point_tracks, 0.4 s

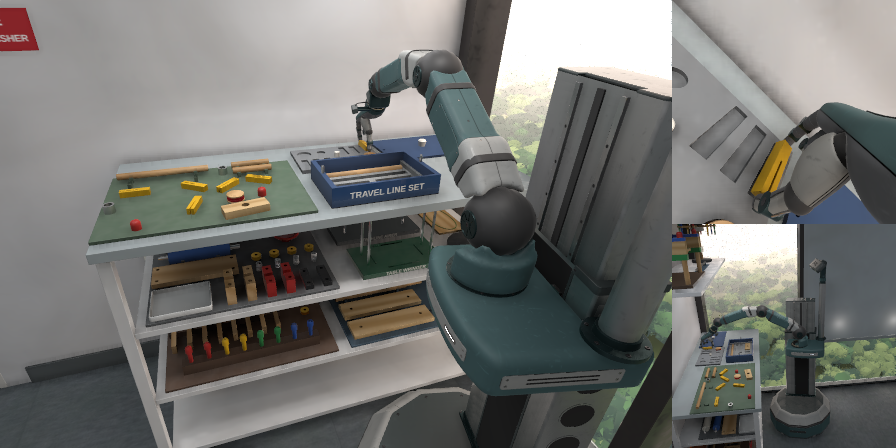R 96 -271 1363, 5 87 50, -29 -46 84, 46, tips 15 6 124, 15 88 125, 6 45 63. Base. Camera 460, 1 -87 -49
0: (363.2, 105.6, 1.303)
1: (367.3, 144.8, 1.335)
2: (360.4, 139.0, 1.390)
3: (0.015, 0.006, 0.124)
4: (0.015, 0.088, 0.125)
5: (0.006, 0.045, 0.063)
base: (0.000, 0.000, 0.000)

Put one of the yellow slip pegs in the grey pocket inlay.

0: (363.6, 106.8, 1.306)
1: (367.0, 145.2, 1.345)
2: (361.7, 140.7, 1.387)
3: (0.015, 0.015, 0.124)
4: (0.015, 0.080, 0.125)
